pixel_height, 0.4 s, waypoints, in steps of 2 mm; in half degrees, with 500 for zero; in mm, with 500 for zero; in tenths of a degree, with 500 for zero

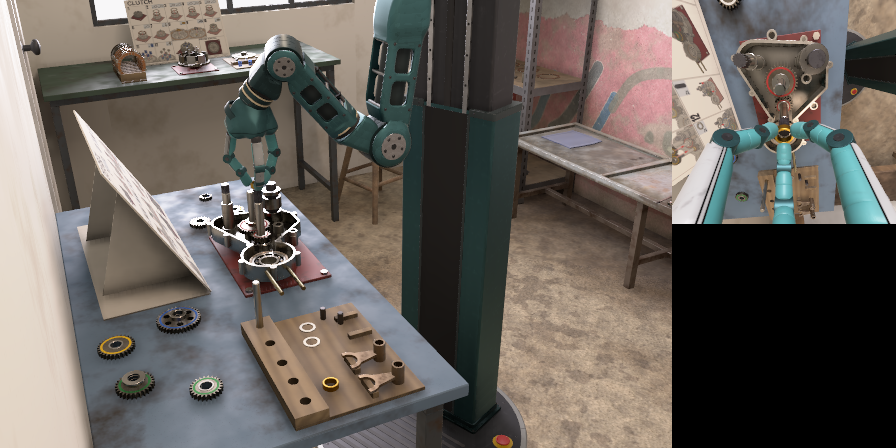R -166 480 1216, 0 100 1, 97 0 -23, 18, tips 0 -17 152, 15 9 152, -15 9 152. Base. Camera 1451, -1 43 90, 100 3 0

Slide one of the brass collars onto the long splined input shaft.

R257198465500500500486t500508496i489494494m510495495 B500500501
